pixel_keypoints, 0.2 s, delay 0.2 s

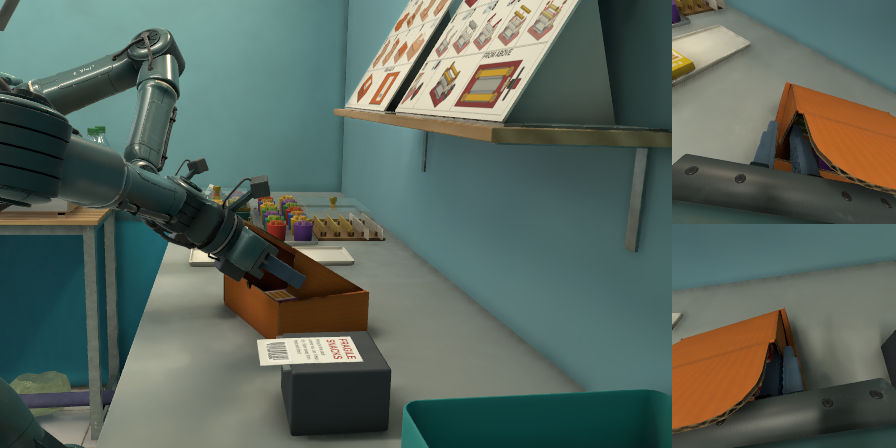R -62 79 937, 70 50 51, 46 23 -86, 2. L -171 42 1112, 69 50 52, 53 14 -83, 18. Base. Camera 361, 4 -98 -19

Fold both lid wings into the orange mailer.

R394521501455580497460586501 L327442515383508512375502512 B500500500
